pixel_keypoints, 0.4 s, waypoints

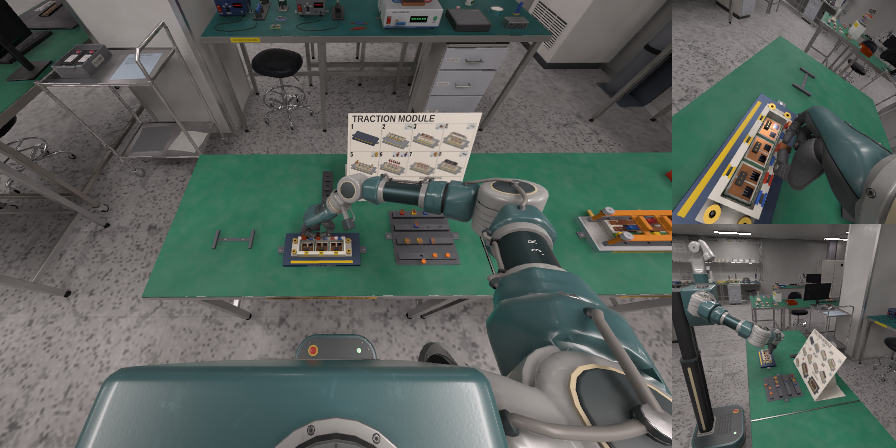R -58 41 721, -1 63 78, -100 0 -2, 3, tips 18 33 106, 18 59 108, 7 43 67, -10 41 60, -22 41 54. Base. Head 0 60. Camera 689, 0 -50 -87

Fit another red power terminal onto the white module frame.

R479480500486517500476517500t500497500i500504500m500500502r500500501l500499501 B500500500
